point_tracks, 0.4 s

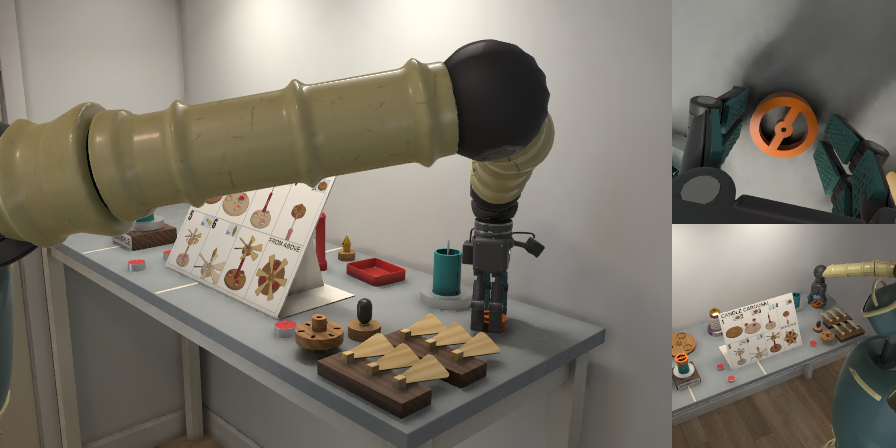R 269 160 1172, 1 97 24, -33 23 -92, 76. Camera 1317, 0 -97 -24
0: (491.4, 248.5, 1.144)
1: (491.3, 304.9, 1.216)
2: (484.9, 324.2, 1.128)

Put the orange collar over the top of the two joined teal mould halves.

0: (491.1, 250.4, 1.144)
1: (490.2, 309.1, 1.205)
2: (485.7, 323.2, 1.141)
